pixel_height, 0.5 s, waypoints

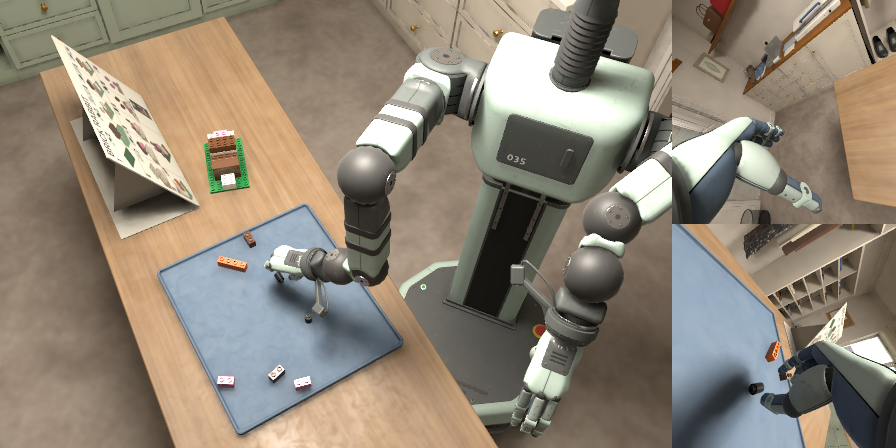R -110 1219 733, -17 93 31, -92 -27 29, 20, tips 13 17 105, 13 62 105, 5 36 62, -8 34 55. L 269 890 344, 0 100 0, 41 0 91, 81, tips 13 10 103, 18 -89 104, 3 -89 105, -11 -90 102. Base. Camera 1280, 0 82 58, 100 0 0

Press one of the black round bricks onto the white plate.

R283276057539446490501t500500500i500500500m500500500r500500500 L528391390 B500500500
